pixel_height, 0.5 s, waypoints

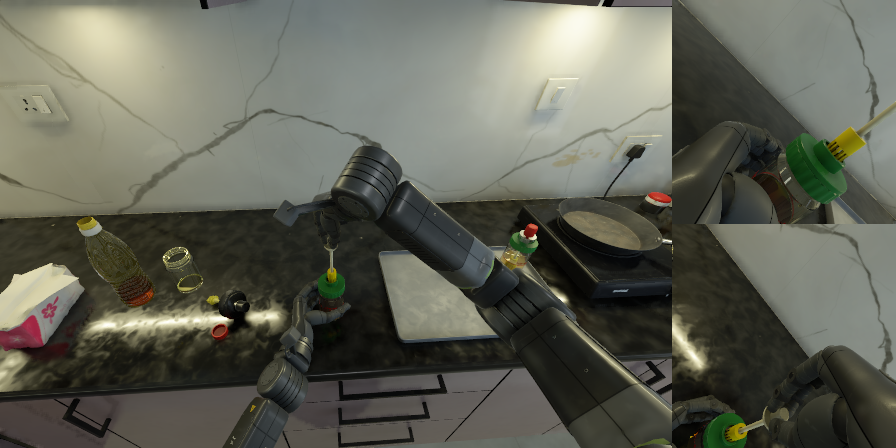R -12 376 400, 3 100 6, -40 -5 92, 4, tips 13 36 124, 23 53 125, 5 57 125, -11 43 56, -22 42 51. L -7 562 405, 78 13 61, 62 -1 -79, 71, tips 15 -4 124, 21 -90 126, 4 -90 125, -13 -90 122, -27 -90 109. Base. Head -3 40. Camera 624, 0 64 77, 100 0 0

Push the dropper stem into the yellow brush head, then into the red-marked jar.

R329250216500500500496t500516494i498493497m500491496r500500500l500500500 L332294063500500500499t500500500i500499500m500500500r500500500l499499500 E501500
